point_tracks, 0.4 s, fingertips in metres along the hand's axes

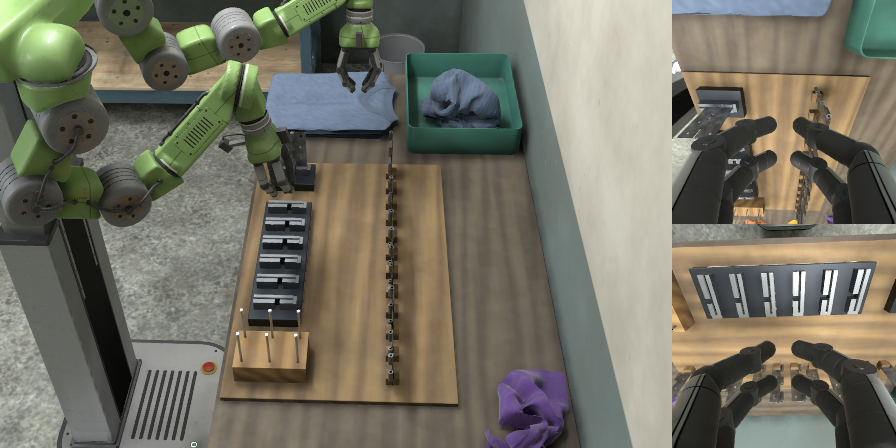R -111 -81 1754, 28 72 64, 5 -68 74, 14, tips 18 -15 147, 18 15 146, -18 15 146, -18 -15 146. L 54 -331 2017, 0 88 47, 100 2 -4, 14, tips 18 15 146, 18 -15 146, -18 -14 146, -18 14 146. Base. Camera 1369, -2 -74 -68
0: (261.8, 138.1, 1.677)
1: (280.3, 189.0, 1.742)
2: (281.9, 178.4, 1.766)
3 thumb: (0.018, -0.015, 0.147)
4 index: (0.018, 0.015, 0.146)
5 middle: (-0.018, 0.015, 0.146)
6 ring: (-0.018, -0.015, 0.146)
10: (358.3, 33.2, 1.961)
11: (364.8, 83.4, 2.017)
12: (350.4, 83.2, 2.018)
13 thumb: (0.018, 0.015, 0.146)
14 index: (0.018, -0.015, 0.146)
15 middle: (-0.018, -0.014, 0.146)
16 ring: (-0.018, 0.014, 0.146)
base: (0.000, 0.000, 0.000)

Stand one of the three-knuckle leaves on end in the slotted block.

0: (261.3, 142.7, 1.683)
1: (279.8, 193.2, 1.748)
2: (281.4, 182.5, 1.773)
10: (357.6, 37.3, 1.967)
11: (364.3, 87.3, 2.023)
12: (349.8, 87.1, 2.024)
15 middle: (-0.018, -0.015, 0.146)
16 ring: (-0.018, 0.015, 0.146)
